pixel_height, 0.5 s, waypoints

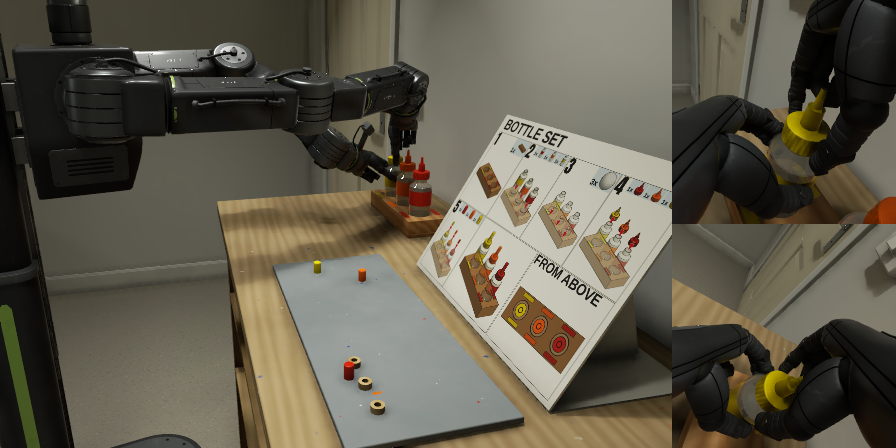R 135 283 1271, -1 100 0, 6 0 100, 26, tips 12 13 105, 13 66 106, 4 37 63, -8 33 55, -18 33 50. L 133 326 1271, 82 57 4, 5 0 -100, 38, tips 13 -14 104, 20 -65 105, 6 -66 105, -9 -36 47, -18 -35 42. Base. Camera 406, 0 33 94, 100 0 0

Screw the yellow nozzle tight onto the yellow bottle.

R394157123500501499478t500508500i499490500m501500499r500500499l500500500 L393176078500500500485t504460483i498522495m499521493r500501500l500500500 B500500500
